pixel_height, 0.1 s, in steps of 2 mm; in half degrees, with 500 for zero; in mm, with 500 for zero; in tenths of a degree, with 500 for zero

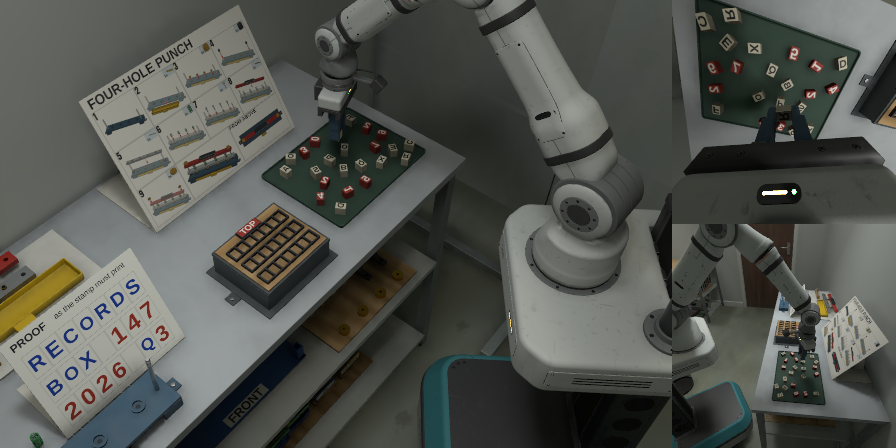R 12 1072 1197, 0 100 -4, -33 -4 -94, 21. Base. Camera 1948, 1 75 66, 100 -1 0

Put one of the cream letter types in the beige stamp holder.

R325142438496546498479 B500500500
